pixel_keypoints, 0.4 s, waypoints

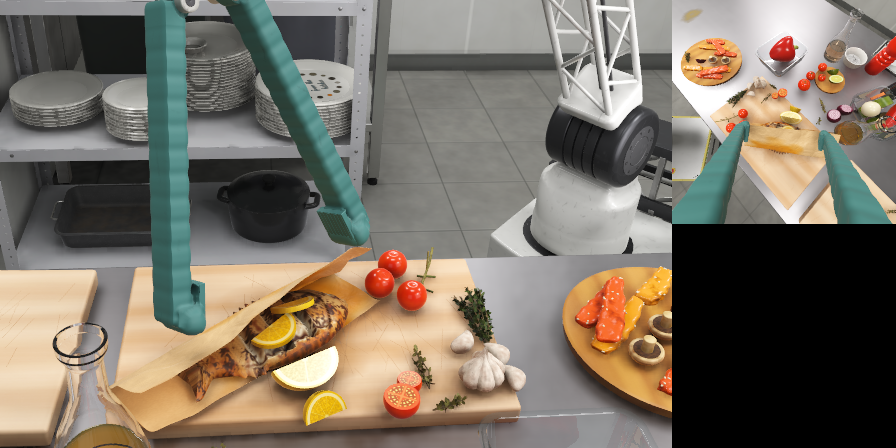R -60 44 777, 21 93 31, -71 36 -60, 178. Camera 573, 4 -83 -55

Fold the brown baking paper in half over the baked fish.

R406396498533517461377645461
